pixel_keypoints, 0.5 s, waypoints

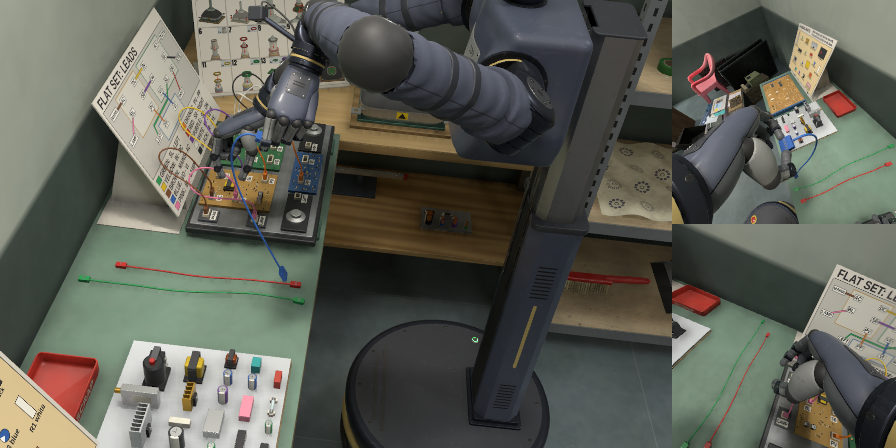R -202 -99 1521, -10 93 35, -99 -11 3, 13, tips 15 27 124, 15 66 126, 6 43 74, -10 40 66, -22 39 59. L -117 -134 1294, -38 68 63, 9 -65 76, 9, tips 18 -30 106, 18 -63 108, 7 -45 63, -10 -42 56, -22 -42 51. Base. Camera 1899, 7 -75 -65

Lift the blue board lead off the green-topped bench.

R399332500402424500389421500t500499500i499500500m500500500r500500500l500500500 L451209474420292471418301475t500495498i501507497m500501500r500500500l501501500 B500500500
